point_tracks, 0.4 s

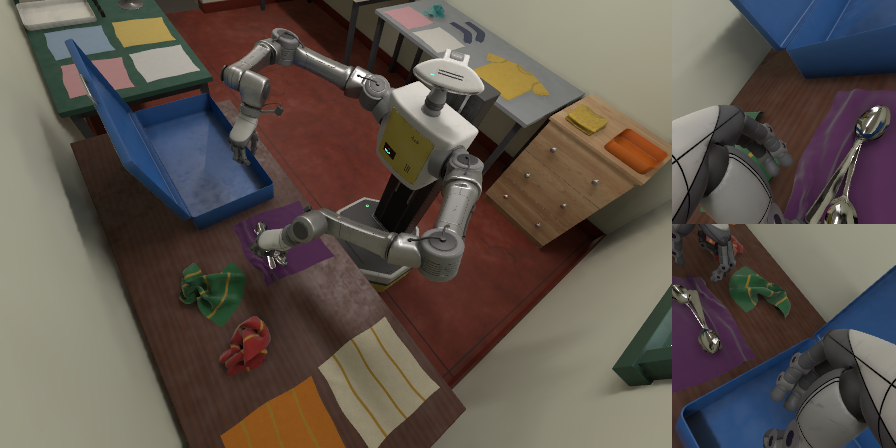R -304 -237 1056, -9 47 88, -50 74 -45, 26, tips 15 29 134, 26 72 135, 7 72 135, -10 43 72. L -209 90 988, -14 53 84, 99 10 10, 53, tips 13 -17 134, 25 -86 135, 7 -86 135, -11 -44 71. Base. Camera 1776, 14 -53 -84
0: (242.1, 130.1, 0.951)
1: (252.4, 151.2, 1.067)
2: (244.1, 159.7, 1.046)
3: (0.015, 0.029, 0.134)
4: (0.026, 0.072, 0.135)
5: (0.007, 0.072, 0.135)
6: (-0.010, 0.043, 0.072)
10: (269.7, 232.2, 0.887)
11: (282.4, 251.6, 0.991)
12: (259.9, 249.5, 0.984)
13: (0.013, -0.017, 0.134)
14: (0.025, -0.086, 0.135)
15: (0.007, -0.086, 0.135)
16: (-0.011, -0.044, 0.071)
base: (0.000, 0.000, 0.000)

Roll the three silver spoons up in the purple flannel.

3: (0.015, 0.030, 0.134)
4: (0.026, 0.071, 0.135)
5: (0.007, 0.071, 0.135)
6: (-0.010, 0.044, 0.071)
10: (269.6, 237.4, 0.882)
11: (281.4, 258.7, 0.982)
12: (260.5, 252.1, 0.983)
13: (0.013, -0.016, 0.134)
14: (0.025, -0.085, 0.135)
15: (0.007, -0.085, 0.135)
16: (-0.011, -0.043, 0.072)
